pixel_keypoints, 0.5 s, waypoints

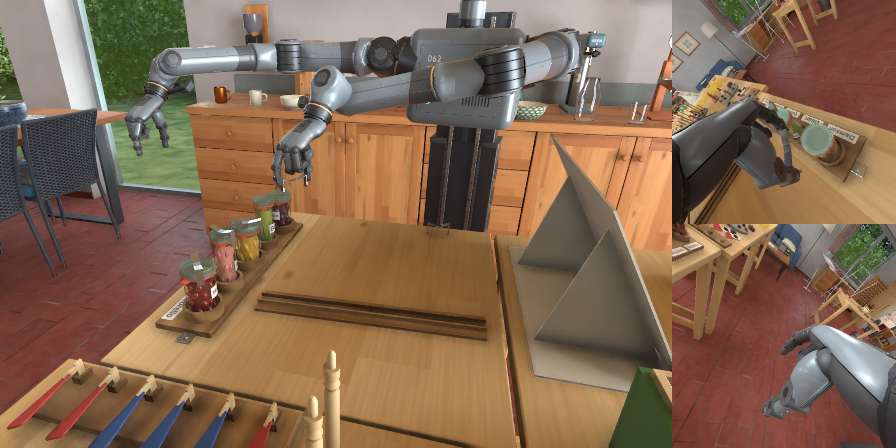R -509 -214 1174, 1 91 41, -51 36 -78, 51, tips 17 0 124, 28 92 125, 6 44 75, -13 40 66. L -93 -104 977, 1 91 41, 67 -31 67, 35, tips 15 -13 124, 27 -83 125, 6 -45 64, -14 -42 56. Base. Camera 458, 0 -91 -41

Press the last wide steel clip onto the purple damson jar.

R307316500327379503303388497t500500500i500500500m500500500r500500500 L439357517449431509435437523t511454484i496548483m500500500r500500500 B500500500
